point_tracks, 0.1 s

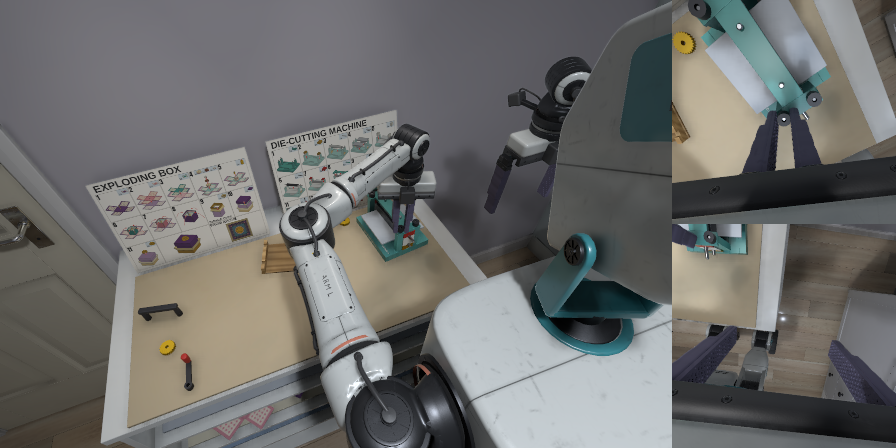R 399 -57 749, 5 69 72, 94 -27 19, 128. L 170 8 896, 6 69 72, 100 -1 -7, 17. Base. Camera 784, -6 -69 -73
0: (537.3, 151.1, 0.662)
1: (487.8, 205.9, 0.735)
2: (544.7, 188.5, 0.763)
10: (403.8, 191.3, 0.809)
11: (407.0, 225.8, 0.894)
12: (392.7, 226.0, 0.897)
base: (0.000, 0.000, 0.000)

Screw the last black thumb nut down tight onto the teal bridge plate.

0: (537.1, 151.1, 0.663)
1: (487.7, 205.8, 0.736)
2: (544.6, 188.5, 0.764)
10: (403.7, 190.9, 0.810)
11: (403.3, 226.7, 0.893)
12: (396.1, 224.3, 0.900)
